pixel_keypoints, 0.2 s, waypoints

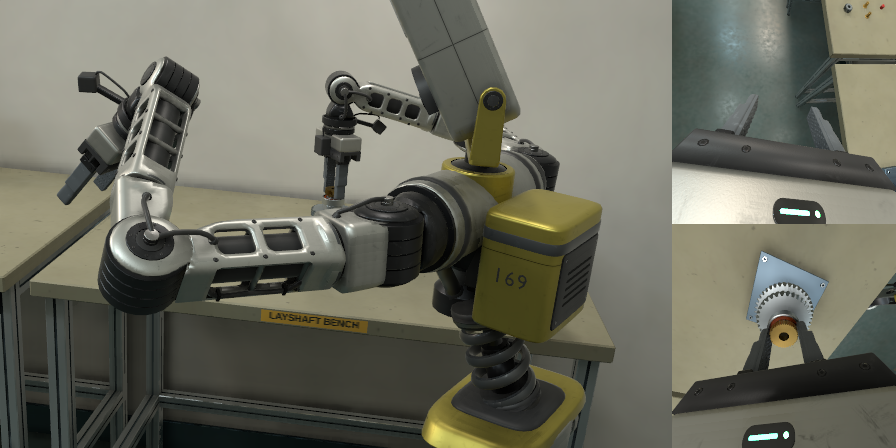R -4 -70 1631, -8 94 32, 47 32 -82, 36. L -352 -52 1122, -66 60 45, 36 -28 89, 70. Base. Camera 635, 8 -94 -32

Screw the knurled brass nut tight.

R502363500490442503505456497 L297361500 B500500500
